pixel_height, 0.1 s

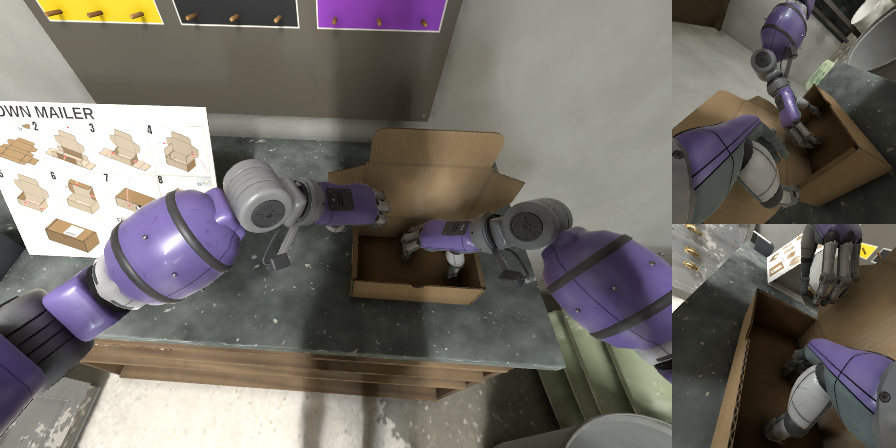R 185 542 291, 0 100 1, -88 -1 48, 66, tips 16 6 124, 21 87 125, 4 87 125, -13 90 122. L 40 440 317, 16 90 40, -97 21 -9, 42, tips 15 -18 124, 21 -75 125, 4 -75 125, -13 -76 121. Base. Head -2 54. Camera 558, 0 81 58, 100 0 0

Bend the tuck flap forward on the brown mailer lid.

R427266008499500499502t499500500i500501500m500501500r500500500 L359224122496482492505t501502500i500498500m500498500r500498500 B500500500
